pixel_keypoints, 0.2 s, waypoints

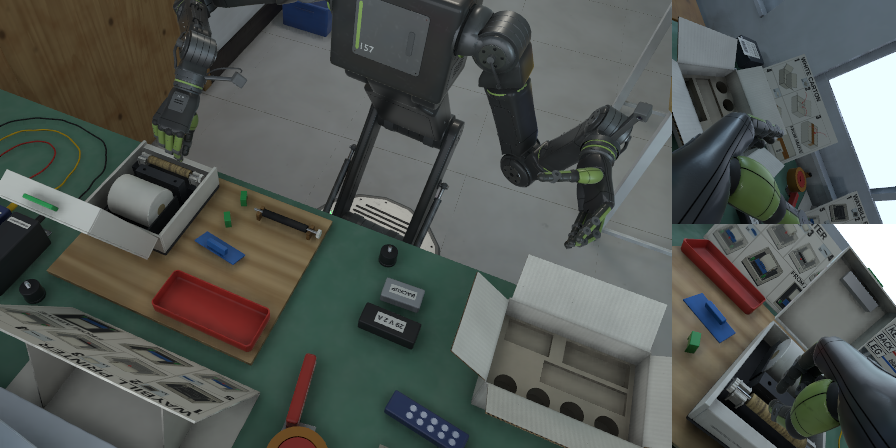R -335 -152 1202, -18 71 68, -27 63 -73, 1, tips 16 35 123, 16 58 124, 6 43 73, -10 40 65, -21 39 59. L 378 -28 923, -89 33 -32, -41 -89 22, 96, tips 15 12 123, 21 -106 124, 4 -106 125, -13 -107 122, -28 -104 102. Base. Camera 1004, 5 -61 -79

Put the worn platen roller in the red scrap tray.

R331321508339388508331398503t500495501i499507501m500500501r500500501l500500501 L775441500 B500500500
